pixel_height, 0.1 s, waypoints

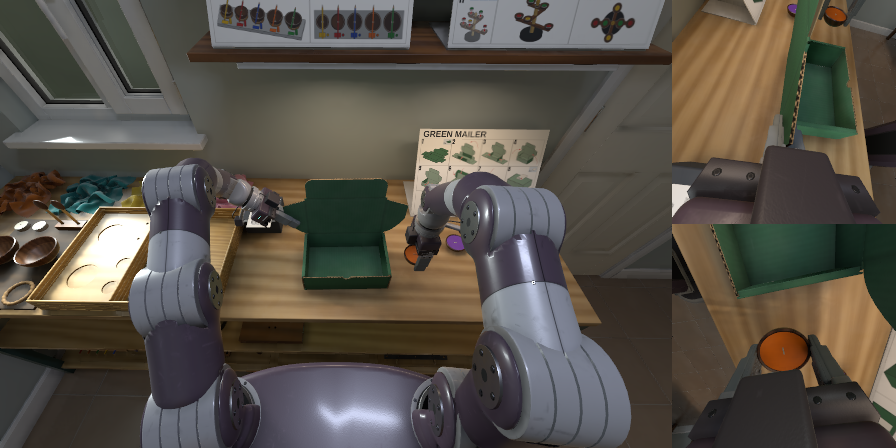R 226 644 425, 1 100 1, -2 -1 100, 66. L -123 619 528, 76 65 -1, 0 -2 -100, 7. Base. Head 0 50. Camera 750, 0 77 64, 100 0 0

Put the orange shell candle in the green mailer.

R378246118500501501492 L293220132500501499493 B500500500 E499500
